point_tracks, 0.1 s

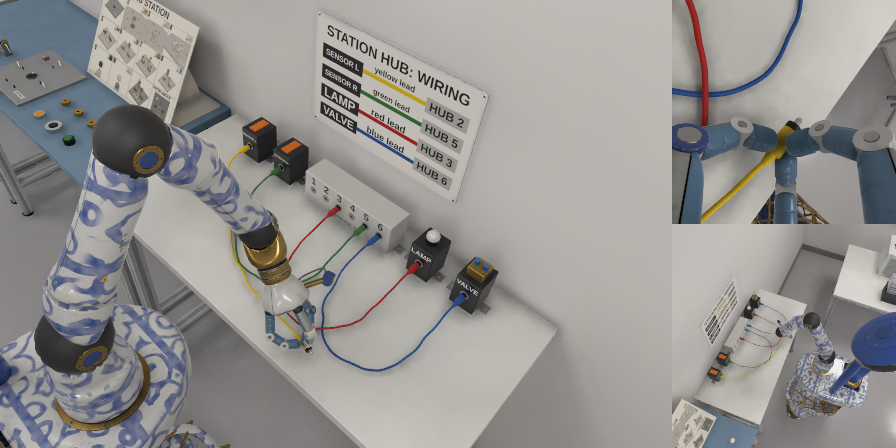R -62 234 1055, 32 90 29, -42 41 -81, 10, tips 0 -15 132, 9 5 130, -11 8 133. Base. Camera 970, 6 -68 -73
0: (281.8, 289.9, 1.020)
1: (306.6, 338.7, 1.067)
2: (299.5, 347.8, 1.043)
3: (0.000, -0.015, 0.132)
4: (0.009, 0.005, 0.130)
5: (-0.011, 0.008, 0.133)
base: (0.000, 0.000, 0.000)

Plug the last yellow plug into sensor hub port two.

0: (281.9, 290.0, 1.020)
1: (305.5, 340.3, 1.063)
2: (300.7, 346.4, 1.047)
3: (0.000, -0.008, 0.127)
4: (0.005, 0.003, 0.128)
5: (-0.003, 0.000, 0.125)
